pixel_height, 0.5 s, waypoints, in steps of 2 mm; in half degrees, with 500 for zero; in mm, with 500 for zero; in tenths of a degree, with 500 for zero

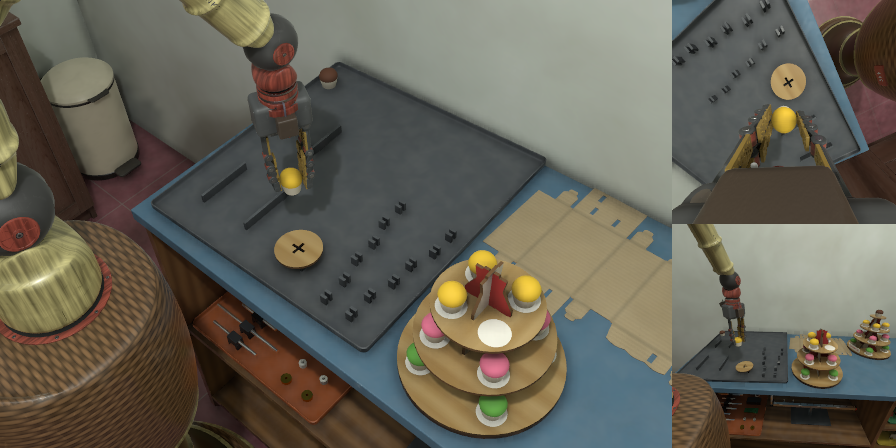R -142 927 958, 0 100 1, -95 0 -32, 39. Base. Camera 1899, -5 74 67, 100 7 0

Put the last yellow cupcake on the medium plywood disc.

R366205519499529500499
